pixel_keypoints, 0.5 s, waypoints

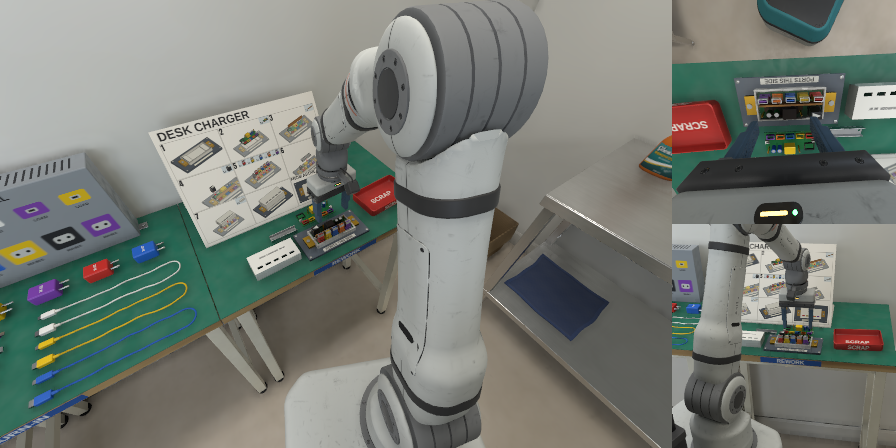R -11 -35 728, -1 66 75, -82 43 -38, 73. Camera 1390, 0 -67 -74

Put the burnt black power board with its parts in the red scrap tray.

R497442542511482534482503539
